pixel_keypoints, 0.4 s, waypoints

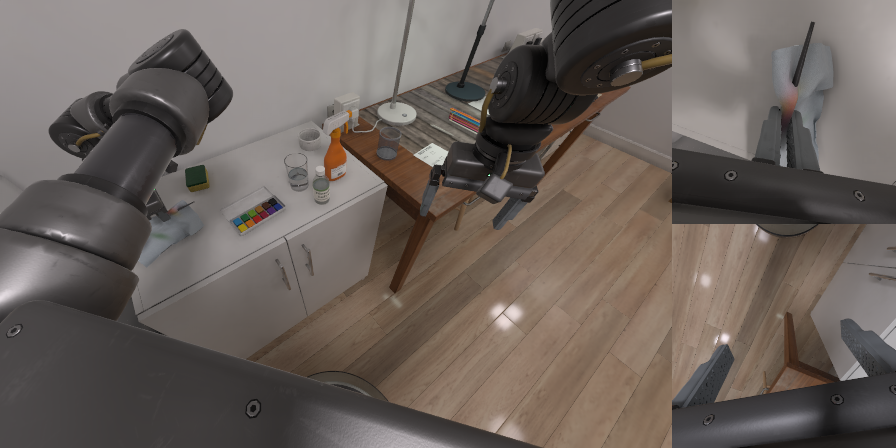R 212 -17 431, 0 61 79, -97 -19 15, 110. L -470 -25 693, -13 46 88, 60 74 -30, 8. Base. Camera 619, 0 -61 -79

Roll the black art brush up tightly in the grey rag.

R659398501 L291423481316463492313455486 B500500500
